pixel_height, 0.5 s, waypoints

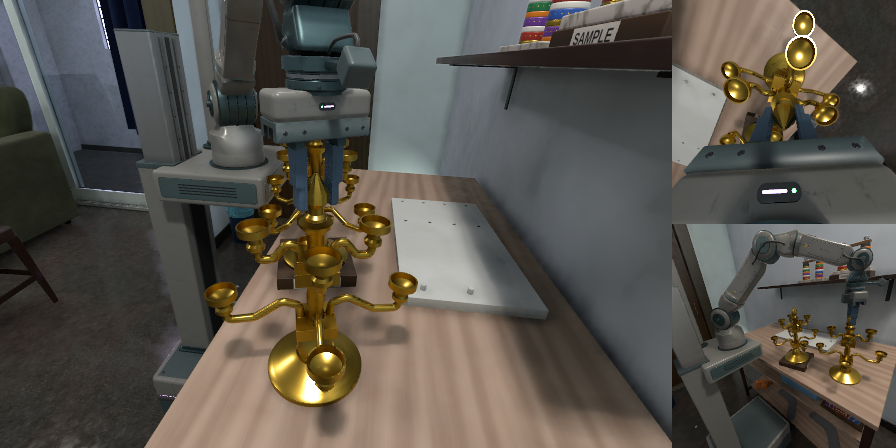R -19 148 366, 0 100 0, -87 0 -50, 31. Base. Camera 439, 2 45 89, 100 -3 0

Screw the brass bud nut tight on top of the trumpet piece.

R315196289501626500469 B500500500
